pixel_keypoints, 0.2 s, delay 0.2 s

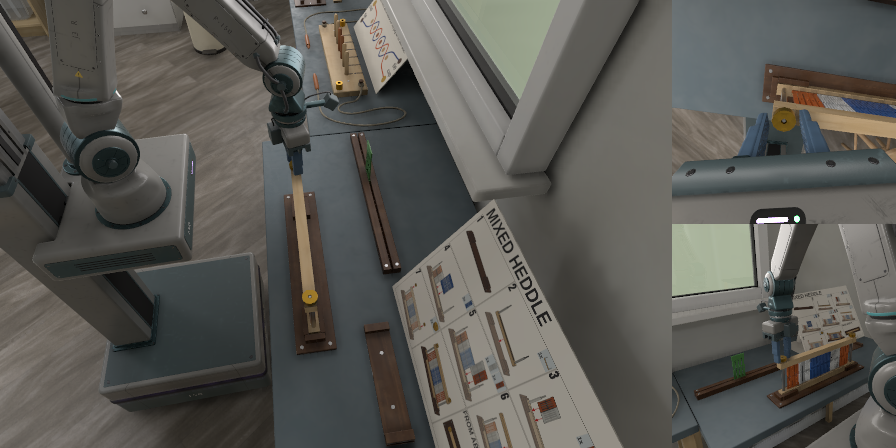R -92 -136 909, 0 61 79, 37 74 -57, 36. Camera 790, -1 -61 -79

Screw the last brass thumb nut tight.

R453341499449399494467415505
